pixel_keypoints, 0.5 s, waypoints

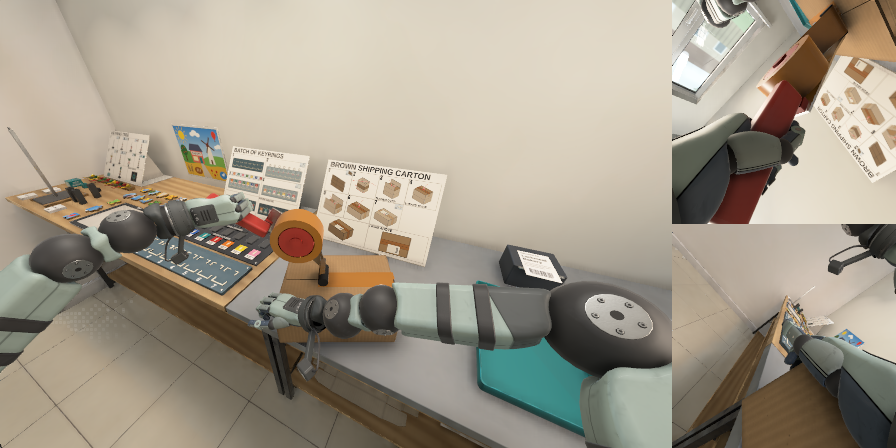R -127 226 493, -32 70 64, -81 -55 20, 0, tips 54 80 67, 19 68 88, 4 71 93, -11 66 89. L -191 -47 490, 31 -41 86, -94 -1 33, 0, tips 43 -55 83, 15 -37 100, 5 -21 67, -5 -18 64. Base. Head 15 31. Camera 496, 0 -86 -51

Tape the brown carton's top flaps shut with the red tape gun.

R453613503446656502439648502t500500500i500500500m500500500r500496499 L359506515401472514410471510t497491492i500503499m500500495r501500495 B500500500 E499501
